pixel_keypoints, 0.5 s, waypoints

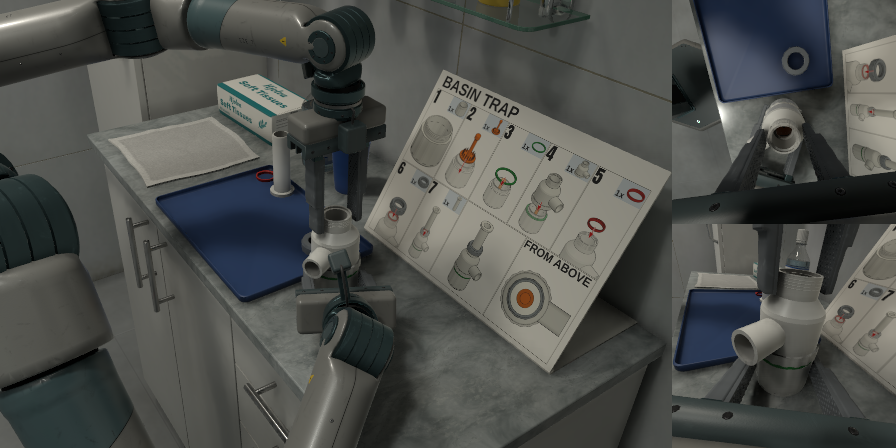R -2 80 1040, -10 -24 97, 99 -4 10, 71. L 0 -10 982, -2 84 54, 83 -29 48, 54. Base. Camera 660, 2 -84 -54

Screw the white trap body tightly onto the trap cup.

R505617500471578501523574500 L500375500517478497480497502 B500500500
